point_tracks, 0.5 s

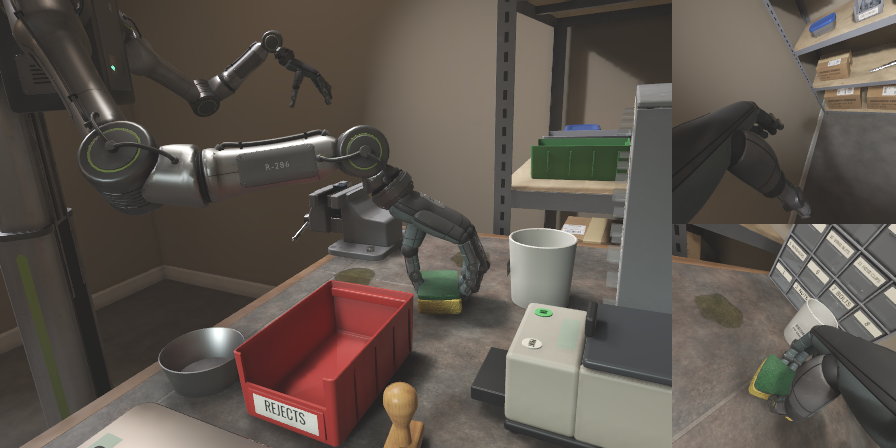R 167 94 734, 8 96 28, 99 -5 -12, 45, tips 19 23 148, 25 87 149, 5 86 149, -15 84 145, -33 84 130. L -94 -449 1717, 7 96 28, -97 14 -20, 114, tips 18 13 147, 25 -124 148, 5 -124 149, -15 -125 145, -33 -123 122. Camera 337, -8 -96 -28
0: (439.5, 209.2, 0.700)
1: (419.8, 283.4, 0.738)
2: (462.0, 282.0, 0.730)
3: (0.019, 0.023, 0.148)
4: (0.025, 0.087, 0.149)
5: (0.005, 0.086, 0.149)
6: (-0.015, 0.084, 0.145)
7: (-0.033, 0.084, 0.130)
10: (306.5, 66.9, 1.683)
11: (291.5, 102.6, 1.703)
12: (327.2, 99.6, 1.731)
13: (0.018, 0.013, 0.147)
14: (0.025, -0.124, 0.148)
15: (0.005, -0.124, 0.149)
16: (-0.015, -0.125, 0.145)
17: (-0.033, -0.123, 0.122)

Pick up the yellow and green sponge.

0: (444.0, 189.7, 0.707)
1: (427.8, 263.7, 0.745)
2: (462.2, 263.1, 0.736)
3: (0.017, 0.025, 0.148)
4: (0.025, 0.084, 0.149)
5: (0.005, 0.085, 0.149)
6: (-0.015, 0.080, 0.145)
7: (-0.033, 0.083, 0.130)
10: (306.4, 66.8, 1.683)
11: (291.5, 102.6, 1.703)
12: (327.2, 99.6, 1.730)
